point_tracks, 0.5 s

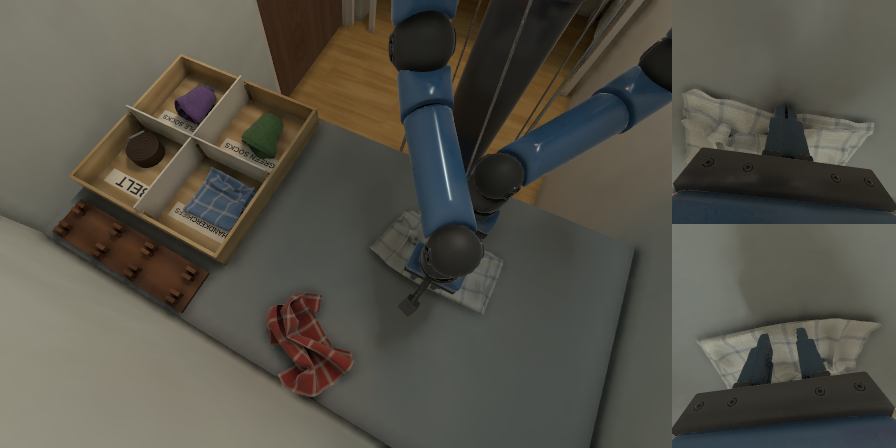R 184 109 685, 8 32 95, -87 -44 22, 33. L 262 25 749, -2 47 88, 85 47 -23, 2. Base. Camera 731, -4 -37 -93
0: (437.1, 264.5, 0.572)
1: (437.0, 282.4, 0.679)
2: (412.9, 270.2, 0.691)
10: (472.8, 207.1, 0.643)
11: (456.8, 236.7, 0.746)
12: (447.6, 232.0, 0.751)
base: (0.000, 0.000, 0.000)

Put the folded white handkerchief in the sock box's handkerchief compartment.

0: (436.1, 264.3, 0.582)
1: (435.7, 282.2, 0.690)
2: (412.0, 270.1, 0.701)
10: (472.7, 207.1, 0.643)
11: (456.3, 236.6, 0.747)
12: (447.9, 232.3, 0.752)
